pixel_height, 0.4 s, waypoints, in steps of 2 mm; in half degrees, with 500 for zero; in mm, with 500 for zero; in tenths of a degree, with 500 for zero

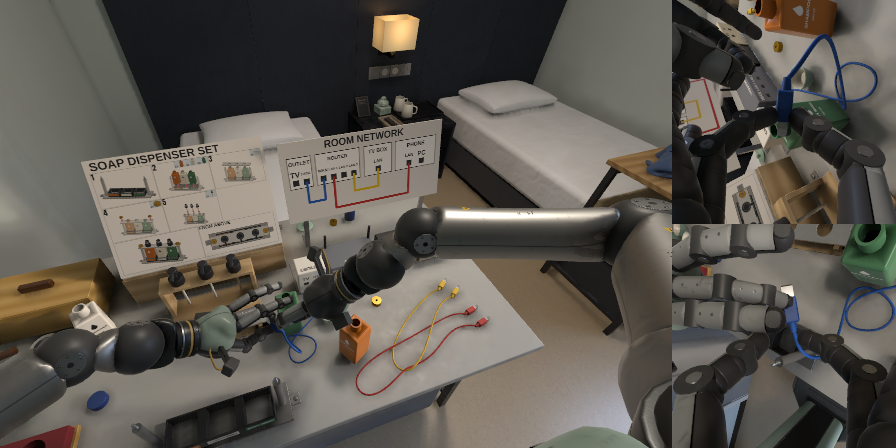R -87 551 323, -67 74 2, 61 54 58, 22, tips 0 -21 145, 23 101 131, 0 19 146, -23 103 129. L -136 585 332, 72 52 45, -37 84 -39, 7, tips 0 13 144, 23 -78 145, 0 -12 145, -23 -78 145. Base. Camera 1540, 0 68 74, 100 0 0

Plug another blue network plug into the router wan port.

R281326477495500507500t500500500i500502498m500499500r500500500 L268324478500500500493t500483492i500499500m500526487r500500500 B500500500
